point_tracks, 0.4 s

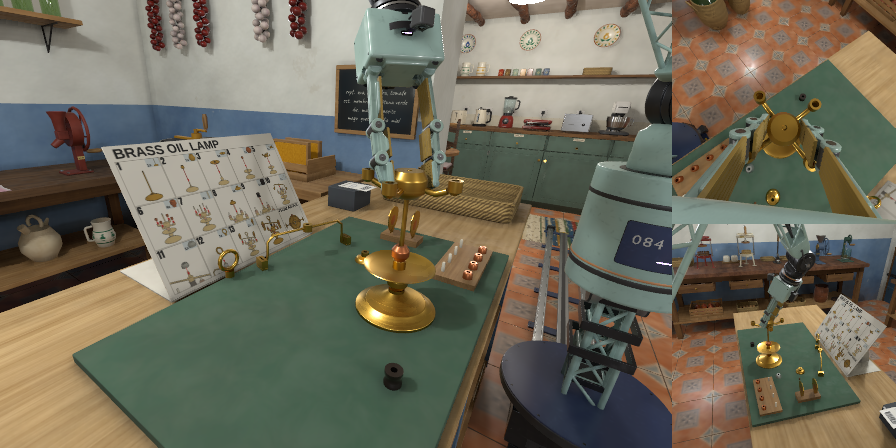R 111 -76 498, 7 99 -10, -98 5 -20, 55. Camera 355, 3 -94 -35
0: (400.5, 98.3, 0.511)
1: (430.4, 172.6, 0.506)
2: (384.2, 173.6, 0.491)

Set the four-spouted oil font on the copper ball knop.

0: (397.3, 140.0, 0.534)
1: (422.7, 211.9, 0.529)
2: (383.1, 213.3, 0.516)
